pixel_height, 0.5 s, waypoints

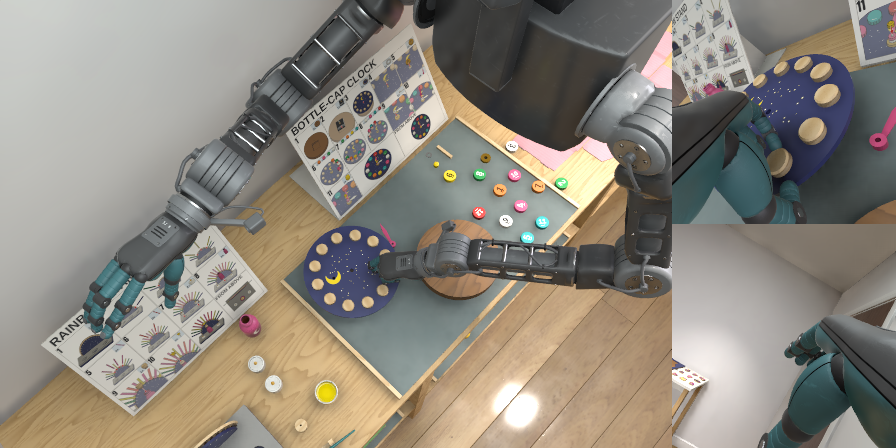R -329 790 233, -40 67 -62, -44 -74 -52, 96, tips 15 -12 123, 21 106 124, 4 106 125, -13 107 122. L 24 1387 492, -13 99 1, 99 13 -7, 21, tips 17 -22 107, 18 -71 108, 6 -45 63, -10 -38 58. Base. Camera 1439, -7 91 41, 100 8 0

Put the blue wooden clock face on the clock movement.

Rt500500500i500500500r500500500 L430275109498558495485t502477490i503520490m500500500r500500500
